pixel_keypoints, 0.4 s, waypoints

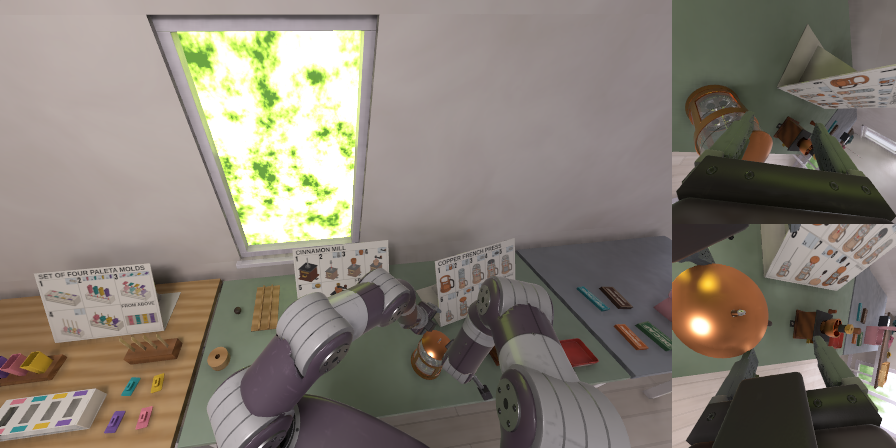R 412 409 774, 50 29 82, 66 -74 -14, 80. L 332 341 858, 57 36 74, 57 -82 -4, 80. Base. Camera 1871, 0 -76 -65

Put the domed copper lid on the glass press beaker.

R626699495615706498641673495 L579635505599621504581659504 B500500500
